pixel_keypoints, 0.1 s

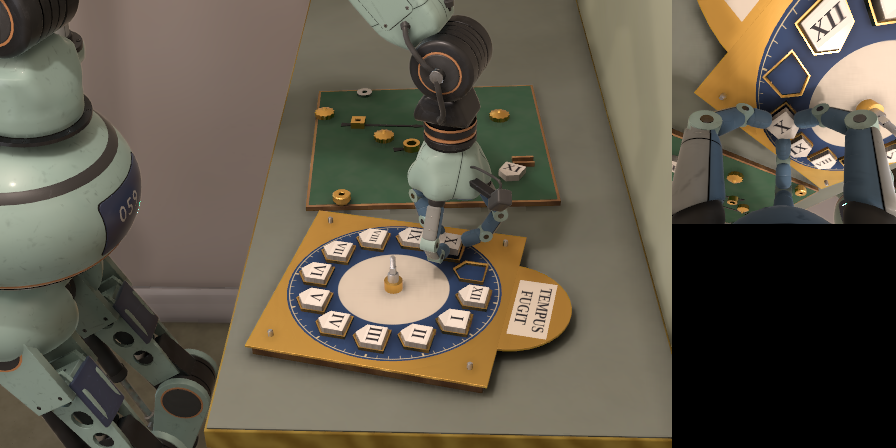R 136 26 1261, 5 81 58, -100 7 -2, 28, tips 0 -23 132, 19 10 132, -19 10 132. Base. Camera 781, -5 -82 -57

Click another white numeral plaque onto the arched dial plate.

R612409502624531502597535502t500505497i495497497m506496497 B500500500
